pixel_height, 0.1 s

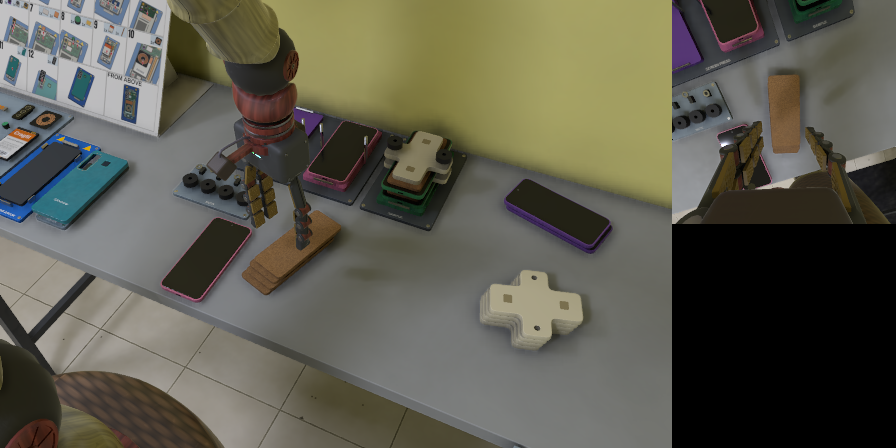R -93 665 619, 0 100 0, 73 0 -68, 68. Base. Camera 744, -2 73 68, 100 2 0

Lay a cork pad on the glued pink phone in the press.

R280233065499500500500 B500500500
